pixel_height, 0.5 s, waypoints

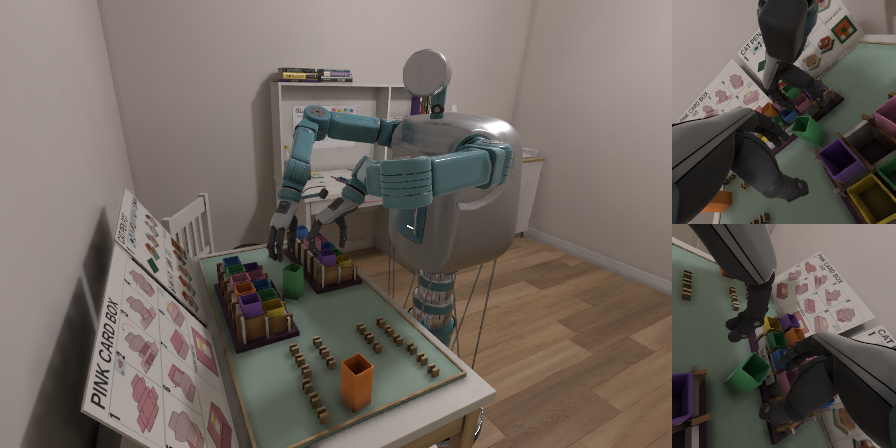R -134 431 891, 0 100 1, -38 1 -92, 63, tips 15 8 124, 24 86 126, 6 85 126. L -12 407 875, -1 100 0, 87 1 49, 63, tips 15 -8 124, 24 -86 126, 7 -86 126. Base. Camera 564, 1 37 93, 100 -2 0

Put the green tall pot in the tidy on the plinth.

R291259121500500500501t500500500i500500500m500500500 L337275151500495500501t500501500i500500500m500500500 B500500500
